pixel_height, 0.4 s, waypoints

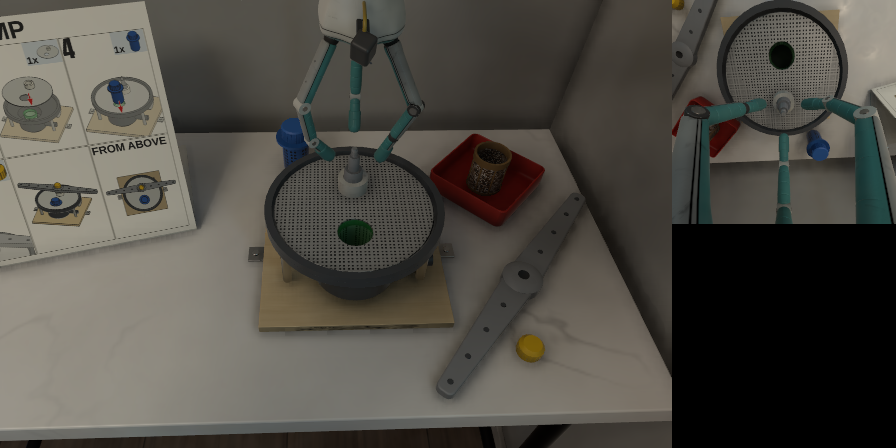R 28 394 474, 0 100 0, -86 0 52, 55, tips 0 -34 199, 29 16 199, -30 17 199. Base. Camera 560, 1 75 66, 100 -1 0

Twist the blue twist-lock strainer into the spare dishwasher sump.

R329098194500443500501t500499500i501501501m500500500 B500500500
